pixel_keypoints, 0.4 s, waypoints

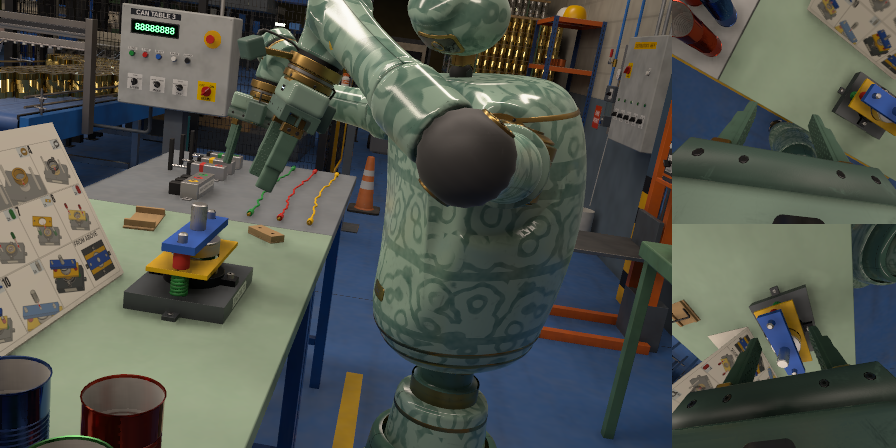R -166 -113 1295, -31 94 15, 93 33 -15, 64. L -91 -63 869, -45 88 16, -21 -28 94, 70. Base. Camera 470, 13 -96 -25

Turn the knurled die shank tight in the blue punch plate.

R430313504392396504433417504 L469294500423413500431435500 B500500500
